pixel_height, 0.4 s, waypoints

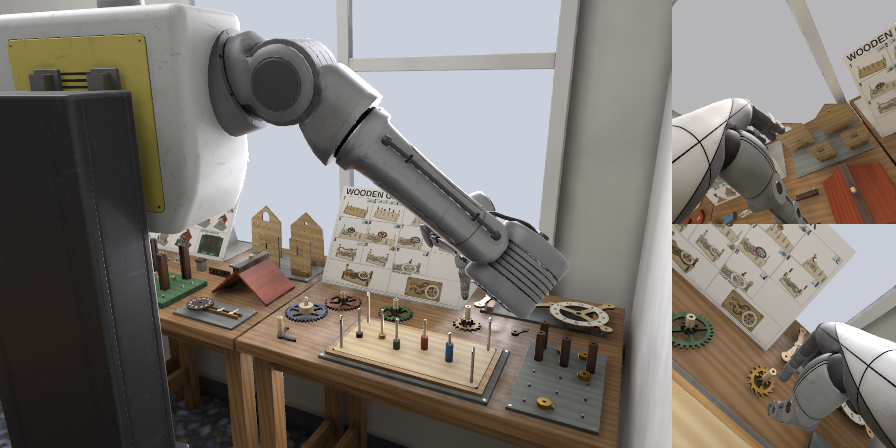R 286 488 1089, 0 100 -1, 34 1 94, 15, tips 15 28 134, 16 73 135, 6 47 80, -11 43 71. L -284 237 1387, 0 100 0, -33 0 -94, 104, tips 9 10 133, 25 -112 135, 6 -113 135, -11 -113 131. Base. Camera 607, -1 29 96, 100 2 0

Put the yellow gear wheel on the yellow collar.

R470286096501472500500t500500500i500500500m500500500r500500500 L231160370500500500500 B500500500
